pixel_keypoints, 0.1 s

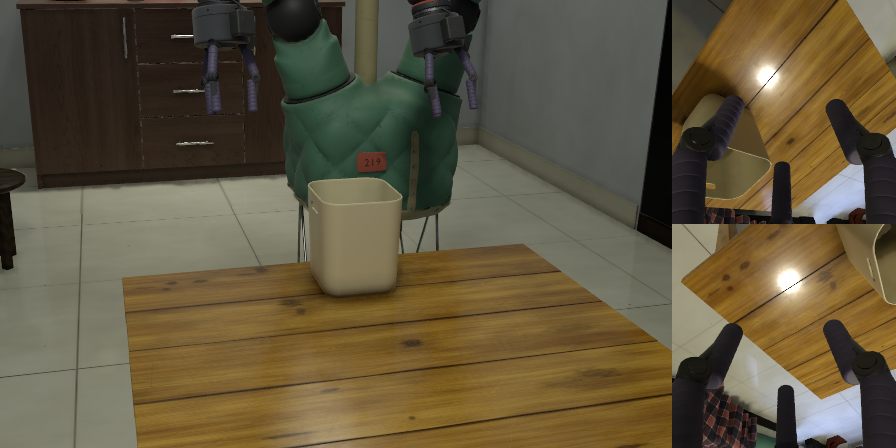R -165 -178 1292, 7 100 6, 97 -8 24, 65. L 182 -188 1384, 18 98 3, 98 -17 -11, 66. Camera 1078, 1 -95 -32

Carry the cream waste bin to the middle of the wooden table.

R403225512385344502437339500 L578235509619329492571350500
